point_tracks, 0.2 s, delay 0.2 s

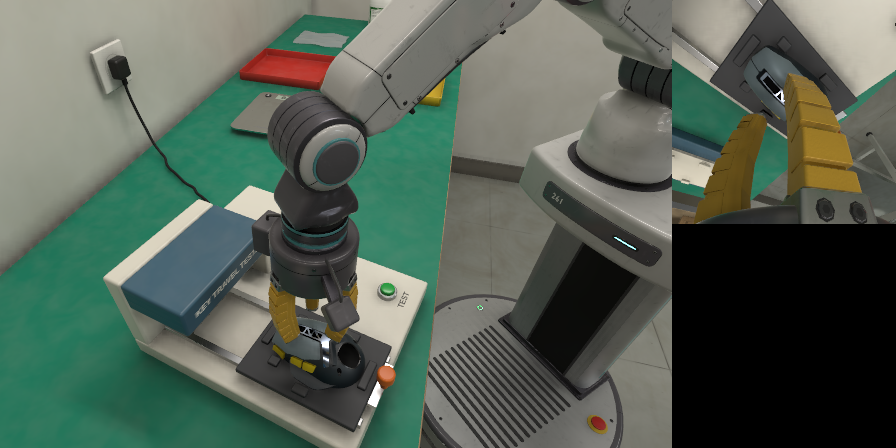R -28 118 497, -5 76 65, 84 -32 44, 37. Camera 533, 2 -75 -66
0: (313.1, 250.1, 0.418)
1: (290.1, 332.4, 0.484)
2: (331.5, 311.9, 0.509)

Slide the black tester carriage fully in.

0: (330.5, 255.0, 0.413)
1: (303.7, 338.2, 0.477)
2: (344.1, 318.0, 0.503)
